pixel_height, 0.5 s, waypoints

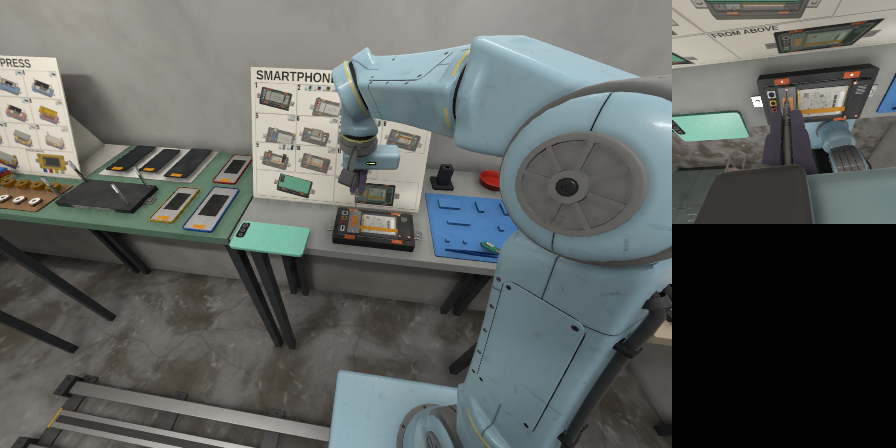R 41 325 426, 1 100 1, 100 -1 -3, 7. Base. Head 8 46. Camera 427, 0 72 70, 100 0 0

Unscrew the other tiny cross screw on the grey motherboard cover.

R355184102500615500493 B500500500
